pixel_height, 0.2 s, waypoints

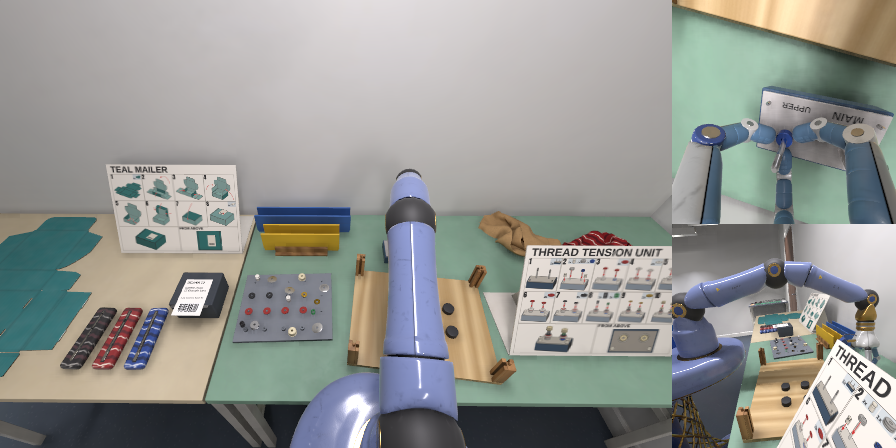R 260 748 676, 20 97 -10, -91 22 36, 22, tips 0 -19 132, 17 9 133, -16 10 133. Base. Camera 788, 0 69 72, 100 0 0

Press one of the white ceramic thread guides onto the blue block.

R412244041500500500501t500500500i500500500m499500500 B500500500
